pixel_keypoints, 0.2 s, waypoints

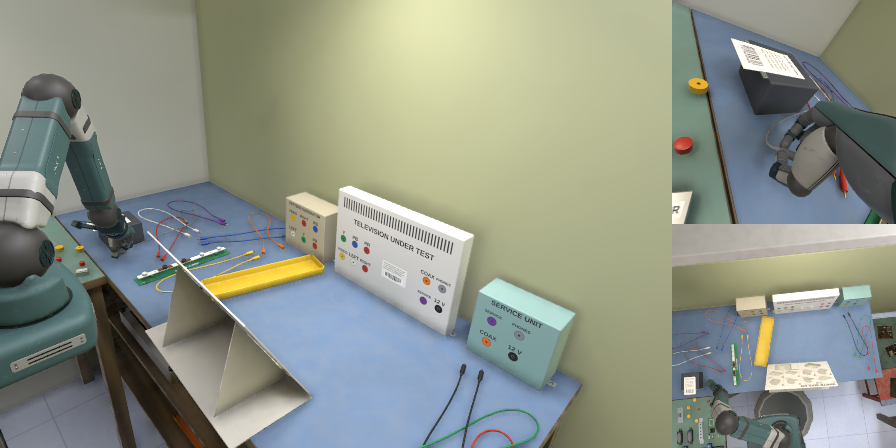R -673 99 1344, -24 86 44, 11 -43 90, 0, tips 18 36 106, 19 56 109, 7 45 63. Base. Camera 720, 5 -90 -43

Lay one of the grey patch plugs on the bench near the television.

R283497496281550495284545495t501503499i501495497m500500501 B500500500
